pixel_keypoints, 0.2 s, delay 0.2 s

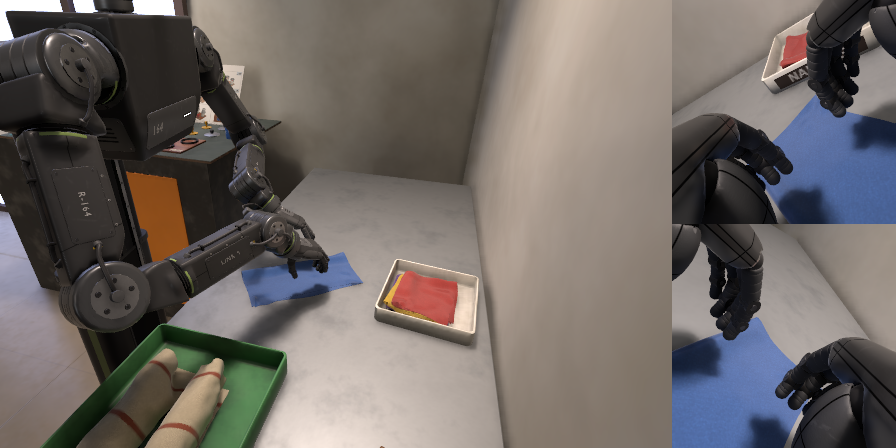R -72 109 893, -2 79 61, 81 -35 48, 45, tips 13 11 104, 17 68 105, 3 68 105, -11 69 102, -23 71 92. L -104 66 969, 8 93 36, -100 10 -3, 46, tips 13 -10 105, 17 -68 106, 3 -69 106, -10 -69 102, -23 -71 92. Base. Camera 1383, 3 -88 -48

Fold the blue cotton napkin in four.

R467507503458573504479558500t500500500i500500500m500499500r500500500l500500500 L453470503446538502473533502t500500500i500500500m500500500r500499500 B500500500
